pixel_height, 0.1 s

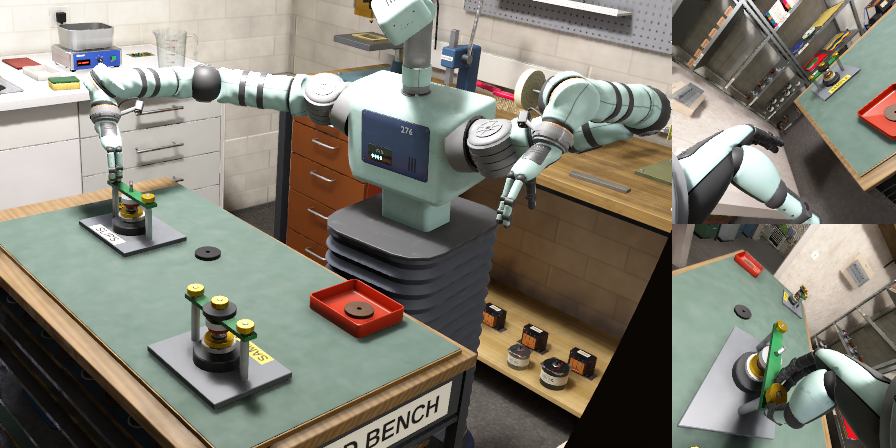R -437 640 1670, 0 100 0, 30 0 -96, 23, tips 12 22 104, 20 57 105, 6 57 106. L 333 485 1225, 0 100 0, 65 0 76, 81, tips 13 10 103, 18 -89 104, 3 -90 105. Camera 767, 3 40 92, 100 -7 0

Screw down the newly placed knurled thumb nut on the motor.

R114174127500553500483t502513496i499494498m500493497 L517210282
